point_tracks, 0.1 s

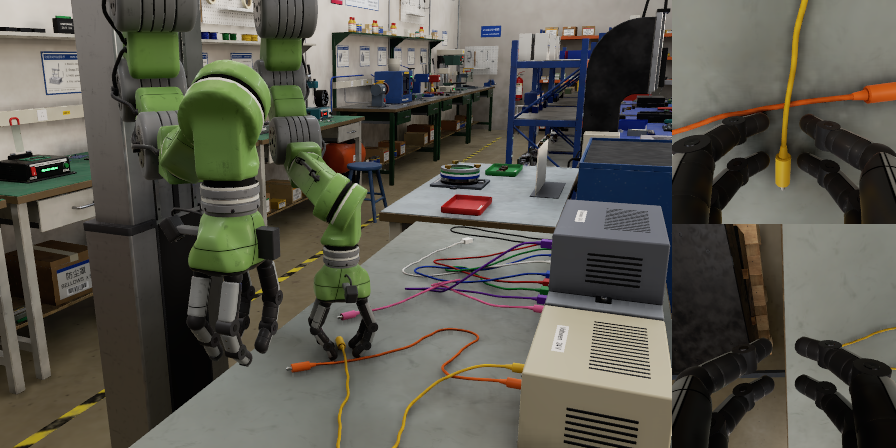R -106 130 682, 1 97 25, 41 -23 88, 18, tips 18 -17 147, 18 17 147, -18 17 147, -18 -17 147. L 12 209 1071, 2 97 24, -99 6 -15, 24, tips 18 20 147, 18 -20 146, -18 -20 146, -18 20 146. Base. Camera 487, -2 -97 -25
0: (231.7, 236.4, 0.653)
1: (227.8, 349.8, 0.666)
2: (246.9, 335.9, 0.699)
3: (0.018, -0.017, 0.147)
4: (0.018, 0.017, 0.147)
5: (-0.018, 0.017, 0.147)
6: (-0.018, -0.017, 0.147)
10: (340.7, 278.8, 1.043)
11: (329.4, 346.7, 1.068)
12: (354.8, 344.5, 1.074)
13: (0.018, 0.020, 0.147)
14: (0.018, -0.020, 0.146)
15: (-0.018, -0.020, 0.146)
16: (-0.018, 0.020, 0.146)
base: (0.000, 0.000, 0.000)

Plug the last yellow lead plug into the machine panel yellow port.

0: (232.0, 236.3, 0.652)
1: (228.0, 349.8, 0.665)
2: (247.1, 335.9, 0.699)
3: (0.019, -0.017, 0.147)
4: (0.018, 0.018, 0.147)
10: (340.7, 281.5, 1.046)
11: (331.2, 348.9, 1.071)
12: (352.1, 347.2, 1.077)
13: (0.018, 0.015, 0.147)
14: (0.018, -0.015, 0.146)
15: (-0.018, -0.016, 0.147)
16: (-0.018, 0.017, 0.147)
